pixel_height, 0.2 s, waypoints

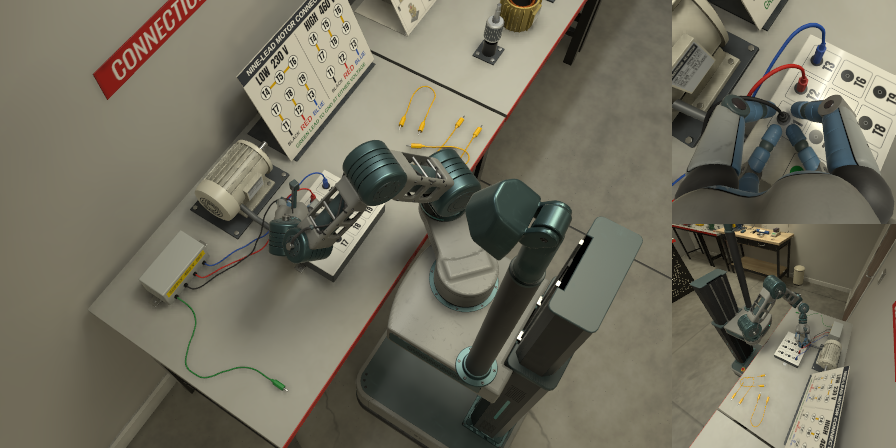R -156 1473 776, 4 80 60, 66 43 -62, 25, tips 0 -27 158, 26 0 157, 0 17 154, -17 0 154. Base. Camera 1539, -4 89 46, 100 5 0

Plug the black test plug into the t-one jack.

R300220075500500500522t500496500i501500500m500519506r482500506 B500500500
